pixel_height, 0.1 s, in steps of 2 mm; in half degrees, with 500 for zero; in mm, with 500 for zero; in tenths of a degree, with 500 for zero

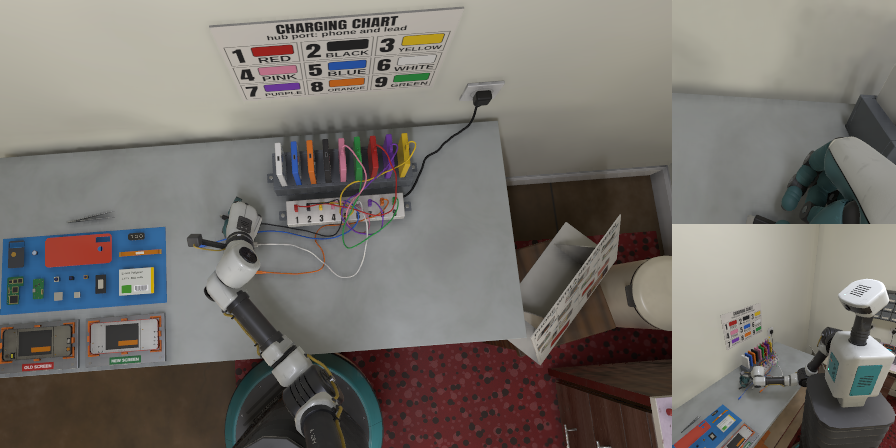R -277 1245 228, -42 89 15, 33 -1 94, 1, tips 17 35 106, 18 59 108, 6 44 74, -10 41 66, -21 39 59. Base. Camera 2091, -1 99 17, 100 1 0

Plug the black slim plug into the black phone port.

R227216417499501500499t500500500i500495500m500500500r500500500l500500499 B500500500
